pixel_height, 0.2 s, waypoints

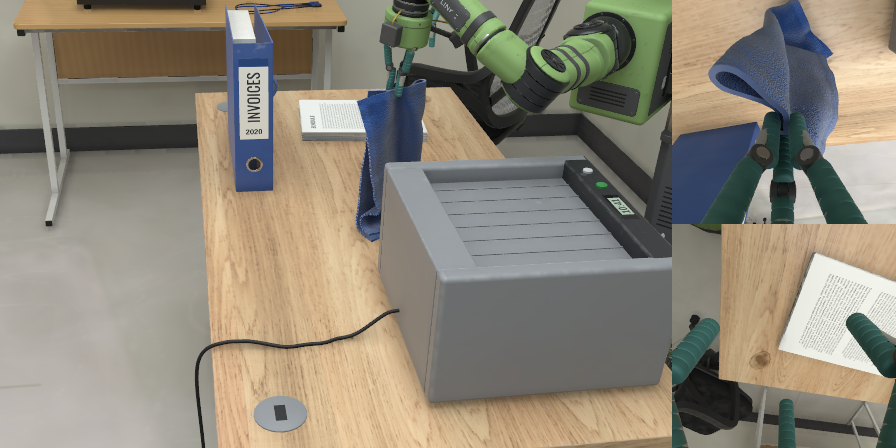R 274 614 2018, 0 100 0, -58 0 -81, 102. L 130 560 1545, -10 99 7, 40 11 -91, 8. Camera 839, 2 48 88, 100 -4 0

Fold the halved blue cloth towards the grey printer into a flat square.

R443040225 L401079300499500501501
